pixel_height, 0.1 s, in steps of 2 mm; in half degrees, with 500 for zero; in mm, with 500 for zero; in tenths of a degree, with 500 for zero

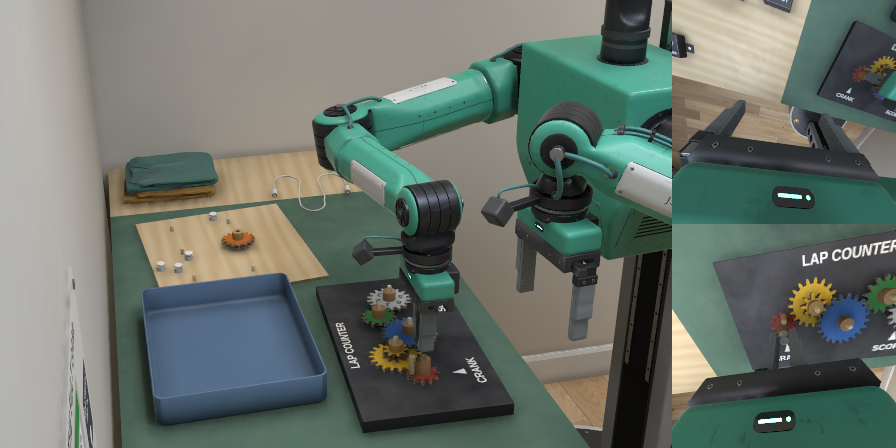R 119 744 1207, -1 100 0, -22 0 98, 15. L 249 573 1003, 0 100 0, -33 0 95, 110. Base. Camera 1630, -1 42 91, 100 1 0

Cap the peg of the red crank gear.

R423339442500500500486 L550304529500500500500 B500500500
